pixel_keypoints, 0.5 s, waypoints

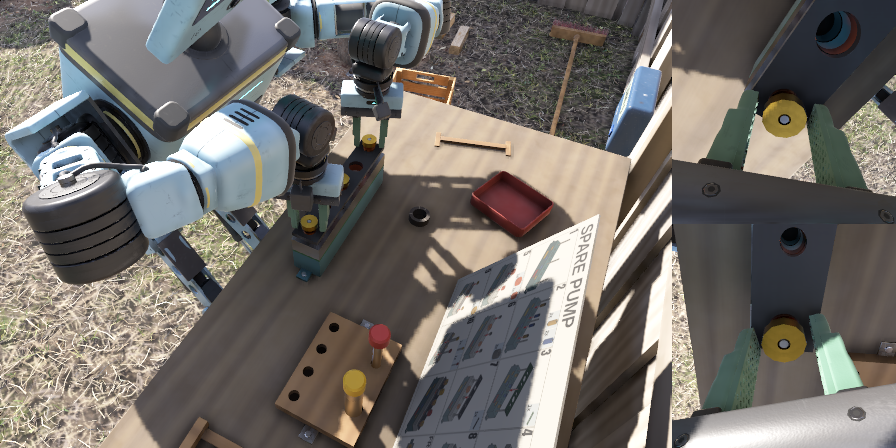R -46 -5 858, 1 64 77, 99 12 -11, 38. L 67 -168 992, 1 64 77, -100 -7 6, 38. Base. Camera 784, -1 -64 -77

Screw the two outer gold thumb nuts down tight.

R469420500461511479483480521 L535297501525385483540361518
